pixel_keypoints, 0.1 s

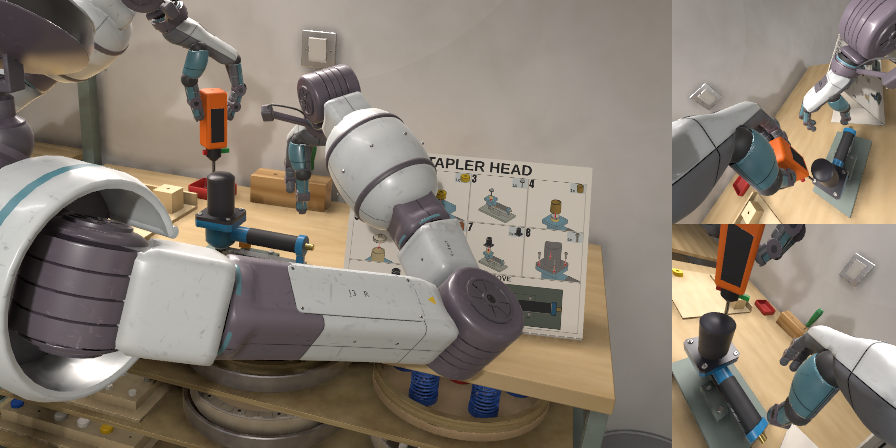R -70 -58 1313, -9 91 40, -14 -41 90, 75, tips 21 10 154, 34 105 155, 9 106 155. L -228 -212 1286, -6 93 36, -81 16 -57, 35, tips 21 -30 153, 33 -85 155, 9 -87 154. Base. Camera 594, 6 -93 -37

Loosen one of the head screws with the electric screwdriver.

R467362500465468498460438502t500500500i500500500m500501500 L377233501368333504388331498t503457484i498525492m499521492 B500500500
